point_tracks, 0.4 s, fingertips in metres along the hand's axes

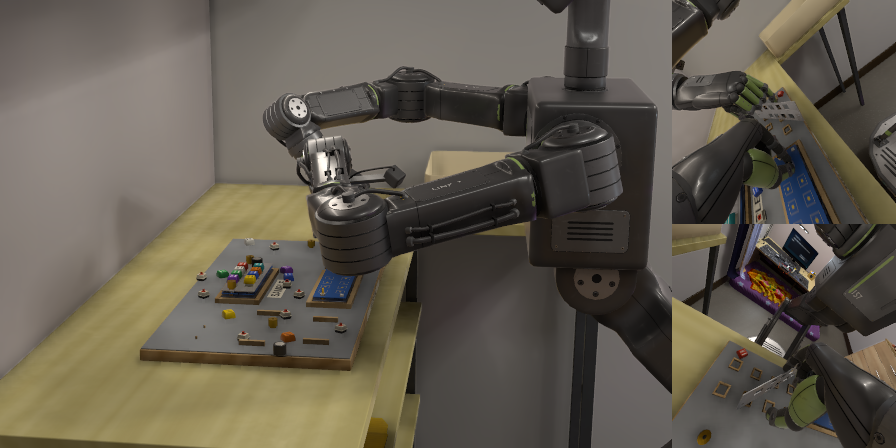R 20 9 1949, 0 97 25, 96 7 -27, 39, tips 15 10 124, 15 84 125, 6 43 74, -10 40 66, -22 39 59. L 13 63 1828, -2 96 27, -13 27 -95, 0, tips 16 -38 125, 16 -54 126, 6 -45 64, -10 -42 58, -21 -41 52. Base. Camera 581, 0 -97 -26
0: (346.8, 160.5, 1.919)
1: (330.3, 227.0, 1.957)
2: (363.0, 229.4, 1.942)
3 thumb: (0.015, 0.010, 0.124)
4 index: (0.015, 0.084, 0.125)
5 middle: (0.006, 0.043, 0.074)
6 ring: (-0.010, 0.040, 0.066)
7 little: (-0.022, 0.039, 0.059)
10: (344.1, 190.3, 1.795)
11: (342.0, 263.4, 1.818)
12: (343.5, 259.7, 1.837)
13 thumb: (0.016, -0.038, 0.125)
14 index: (0.016, -0.054, 0.126)
15 middle: (0.006, -0.045, 0.064)
16 ring: (-0.010, -0.042, 0.058)
17 little: (-0.021, -0.041, 0.052)
base: (0.000, 0.000, 0.000)

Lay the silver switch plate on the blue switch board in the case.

0: (346.7, 155.6, 1.917)
1: (330.2, 222.3, 1.955)
2: (363.1, 224.6, 1.939)
3 thumb: (0.016, 0.010, 0.124)
4 index: (0.015, 0.085, 0.125)
5 middle: (0.006, 0.043, 0.075)
7 little: (-0.021, 0.039, 0.059)
10: (343.9, 190.9, 1.795)
11: (341.8, 264.1, 1.818)
12: (343.4, 260.3, 1.837)
13 thumb: (0.017, -0.047, 0.122)
14 index: (0.017, -0.046, 0.123)
16 ring: (-0.011, -0.042, 0.057)
17 little: (-0.021, -0.041, 0.053)
